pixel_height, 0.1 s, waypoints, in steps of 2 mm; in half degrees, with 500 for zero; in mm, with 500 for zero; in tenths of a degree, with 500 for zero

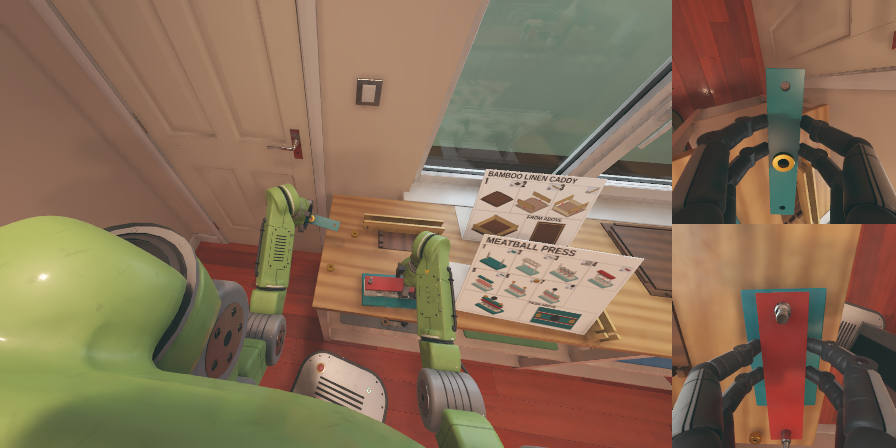R 236 748 284, -2 100 1, -6 1 -100, 44, tips 18 -30 147, 18 31 147, -18 31 147, -18 -30 147. L -118 635 496, 5 87 50, 29 -49 82, 29, tips 18 23 146, 18 -23 146, -18 -23 146, -18 23 146. Base. Camera 1606, 0 81 59, 100 0 0

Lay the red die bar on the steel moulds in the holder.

R404284428499501500501t500500500i500499500m500501500r500500500 L302215486499500500485t500477491i500534483m500536482r500464483 B500501500
